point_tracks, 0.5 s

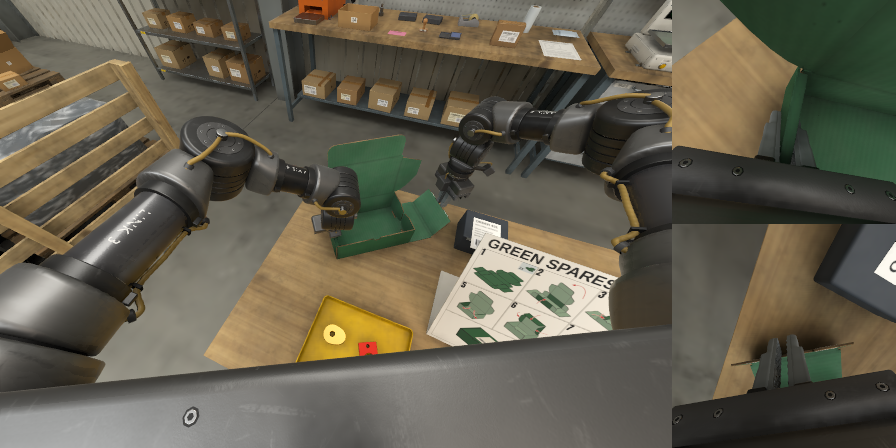R 344 -72 763, 2 57 82, 27 79 -55, 9. L -22 5 756, -12 13 98, 97 -21 14, 9. Base. Head -5 55. Camera 651, 0 -58 -82
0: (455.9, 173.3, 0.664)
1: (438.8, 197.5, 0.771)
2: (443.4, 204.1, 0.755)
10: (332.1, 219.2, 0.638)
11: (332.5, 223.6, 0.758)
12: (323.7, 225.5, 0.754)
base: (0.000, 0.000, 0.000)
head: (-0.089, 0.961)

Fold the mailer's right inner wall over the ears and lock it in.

0: (467.1, 179.6, 0.712)
1: (444.5, 202.7, 0.815)
2: (449.0, 209.1, 0.798)
10: (330.9, 222.6, 0.654)
11: (330.6, 225.7, 0.774)
12: (322.7, 227.5, 0.770)
head: (-0.088, 0.960)
